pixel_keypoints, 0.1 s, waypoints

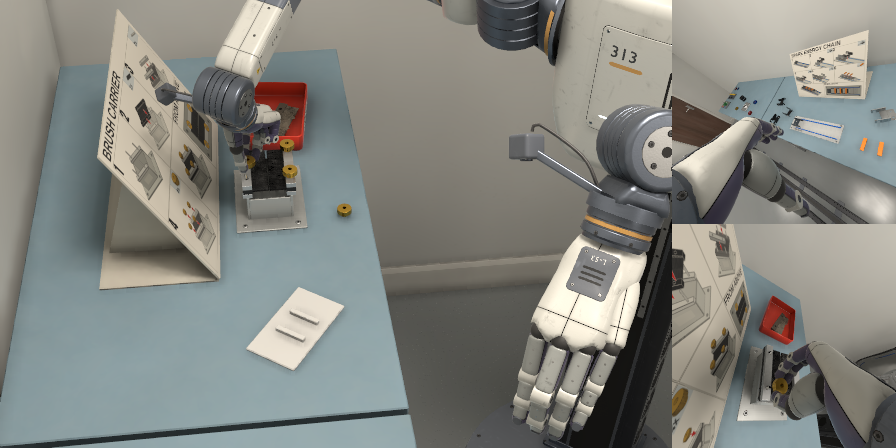R -146 -108 1648, 1 75 66, 26 -64 72, 17, tips 16 30 124, 24 62 125, 6 63 125, -10 43 56, -22 42 51. L 199 135 918, 1 75 67, 52 -57 63, 96, tips 15 12 123, 21 -106 124, 4 -106 125, -13 -107 122, -28 -104 102. Camera 1998, -1 -75 -66

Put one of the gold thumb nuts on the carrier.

R403318504407413508410400501t502513496i499493498m500493497r500500500l500500500 L734579500738657500689782500
